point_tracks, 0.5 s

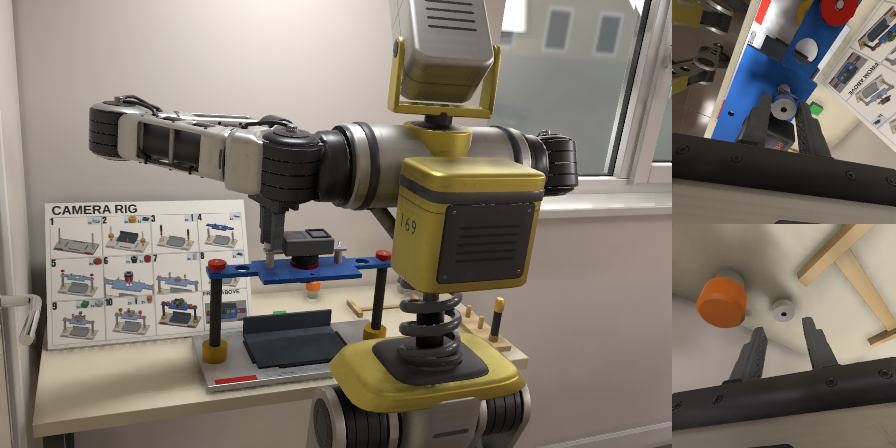R 181 138 1665, -41 84 36, -25 28 -93, 40. L -126 31 1215, -8 95 31, -60 -29 75, 28. Base. Camera 668, 8 -95 -30
0: (423.5, 237.3, 1.623)
1: (404.6, 270.9, 1.693)
2: (401.3, 278.9, 1.637)
10: (272.9, 179.1, 1.178)
11: (263.6, 235.3, 1.233)
12: (276.5, 243.0, 1.197)
base: (0.000, 0.000, 0.000)

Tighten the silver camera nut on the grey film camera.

0: (423.7, 237.2, 1.623)
1: (404.7, 270.8, 1.694)
2: (401.4, 278.8, 1.637)
10: (272.6, 179.0, 1.178)
11: (265.6, 235.8, 1.231)
12: (274.6, 242.5, 1.198)
